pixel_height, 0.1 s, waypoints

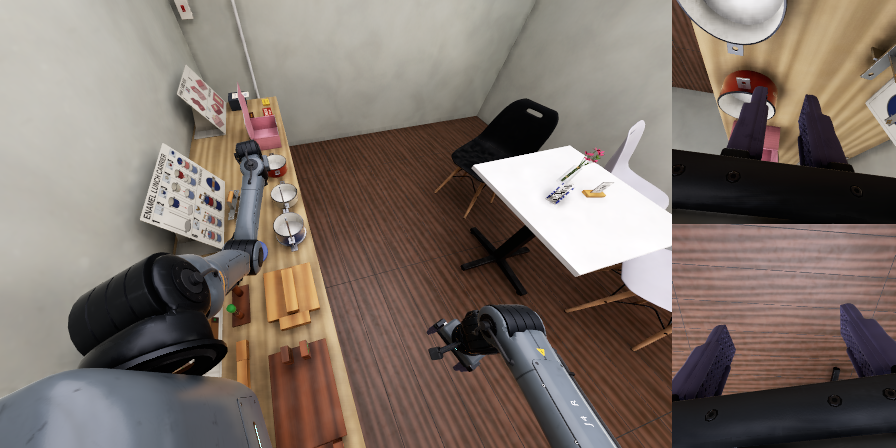R 315 734 91, 0 100 0, -50 0 87, 94. L -318 647 730, -13 88 46, -96 0 -28, 30. Base. Head 60 54. Camera 823, 0 81 59, 100 0 0

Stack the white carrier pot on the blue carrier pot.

R444346089 L268186096485502496500 B500500500 E500500
